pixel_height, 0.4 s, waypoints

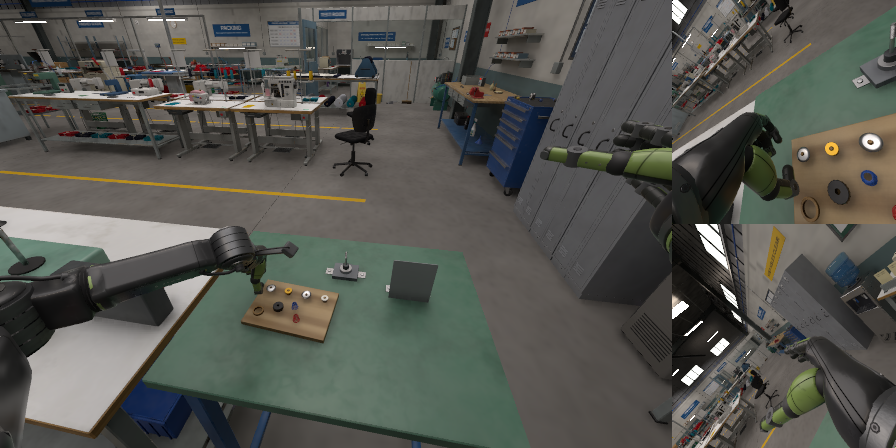R 292 89 306, -32 -2 95, 94 -11 32, 96, tips 15 -12 123, 21 106 124, 4 106 125, -13 107 122, -28 104 102. L -187 494 497, -2 100 3, 10 3 -99, 22, tips 17 -21 106, 17 -73 108, 6 -44 75, -10 -40 66, -22 -39 59. Base. Camera 538, 0 54 84, 100 0 0

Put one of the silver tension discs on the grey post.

R594142448 L270288014500500500497t500498500i500501500m500500499r500500500l500500500 B500500500
